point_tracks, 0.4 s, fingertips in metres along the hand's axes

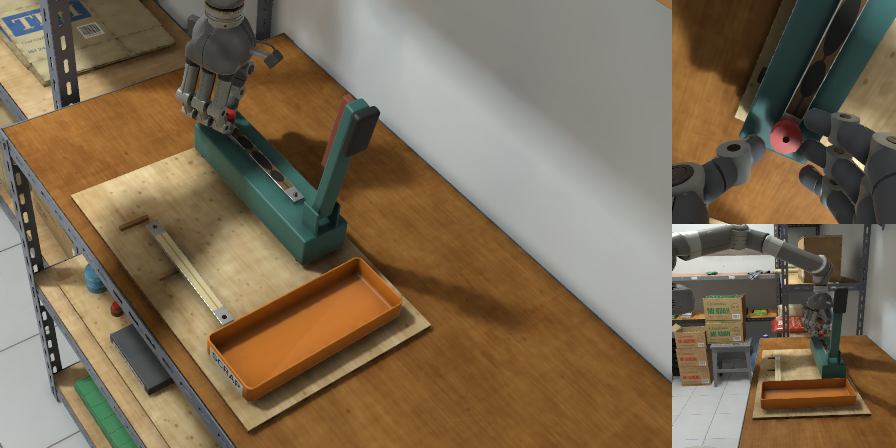R -190 -194 1522, -11 69 72, -49 59 -64, 33, tips 0 -30 176, 30 27 178, 0 27 179, -30 27 178. Base. Camera 1086, 11 -69 -72
0: (222.4, 46.6, 1.436)
1: (229.8, 98.3, 1.539)
2: (211.4, 114.4, 1.505)
3 thumb: (0.000, -0.030, 0.176)
4 index: (0.030, 0.027, 0.178)
5 middle: (0.000, 0.027, 0.179)
6 ring: (-0.030, 0.027, 0.178)
base: (0.000, 0.000, 0.000)

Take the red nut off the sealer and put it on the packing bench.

0: (222.5, 46.8, 1.436)
1: (230.0, 98.8, 1.538)
2: (211.1, 114.1, 1.505)
3 thumb: (0.000, -0.028, 0.176)
4 index: (0.030, 0.025, 0.178)
5 middle: (0.000, 0.025, 0.178)
6 ring: (-0.030, 0.025, 0.178)
